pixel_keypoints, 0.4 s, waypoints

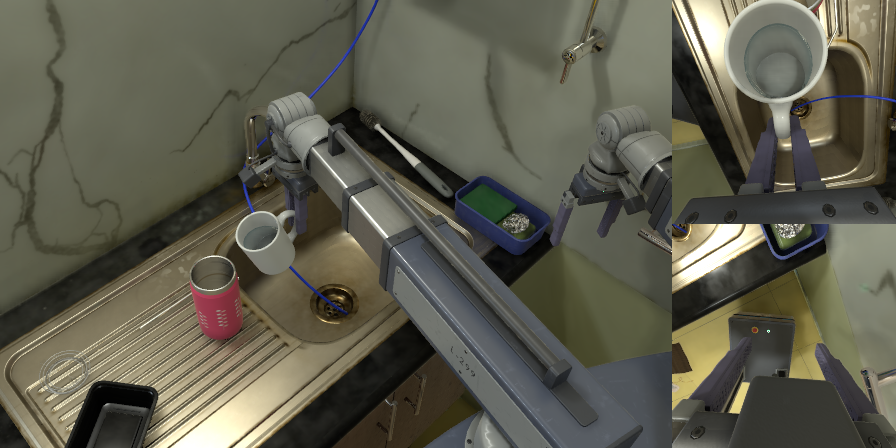R 429 18 1217, -1 68 73, 97 -16 17, 80. L -69 -2 1225, -1 68 74, -60 -59 54, 14. Camera 1921, 2 -68 -74

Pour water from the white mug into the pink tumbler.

R761441500 L421427488440481494446491500
